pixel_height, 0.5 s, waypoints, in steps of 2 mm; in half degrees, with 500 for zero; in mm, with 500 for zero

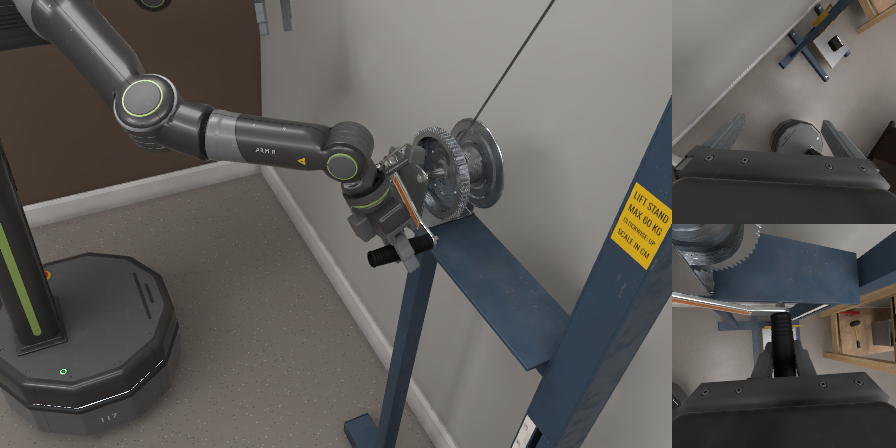R 148 719 722, 49 87 -10, 42 -34 -84, 27. L -102 735 1510, 17 90 -40, -41 -30 -86, 110. Camera 1773, 4 67 74, 100 -6 0

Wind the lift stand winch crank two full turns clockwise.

R381285471500500500473 L276027519
